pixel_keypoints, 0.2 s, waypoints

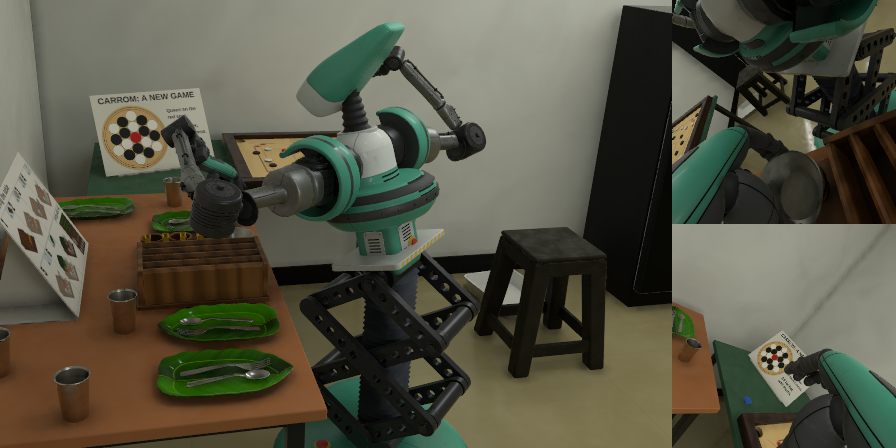R -10 -390 2279, -47 74 47, -81 -58 11, 96, tips 15 -12 123, 21 106 124, 4 106 125, -13 107 122, -28 104 102. L -279 -45 1867, -6 92 39, -87 15 -47, 80, tips 15 3 125, 23 -94 127, 6 -90 125, -10 -43 56, -22 -42 51. Base. Camera 816, 4 -93 -36

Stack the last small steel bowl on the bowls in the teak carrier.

R515255500511322500480289500t500500500i500500500 L396410523379480527413475515t500486502i500501500m500513498r500501500l500500500 B500500500
